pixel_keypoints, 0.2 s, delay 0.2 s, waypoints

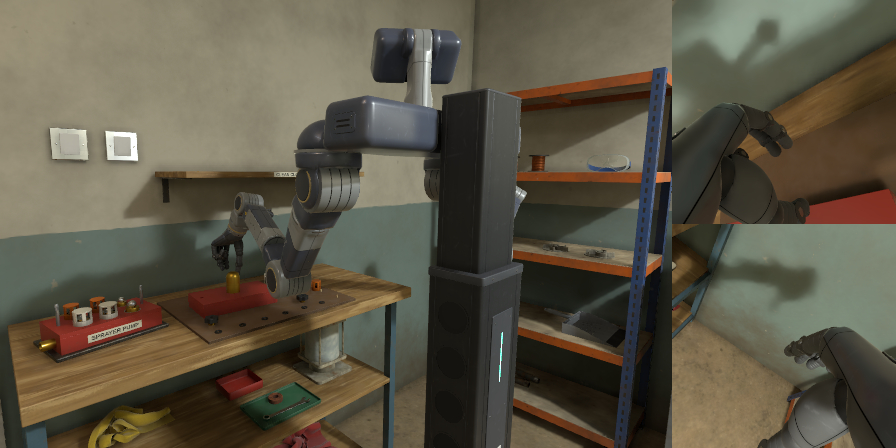R 532 94 1469, 0 99 13, -67 -10 74, 96, tips 15 -12 123, 21 106 124, 4 106 125, -13 107 122, -28 104 102. L -334 138 1244, 0 99 12, 78 8 -62, 51, tips 15 -13 124, 24 -80 125, 7 -80 125, -10 -40 66, -21 -39 60. Base. Camera 398, 0 -99 -13

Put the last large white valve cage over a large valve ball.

R641488499654539500625532500 L407507536413562538402559535t500500500i500500500m500500500r500500500l499500499 B500500500
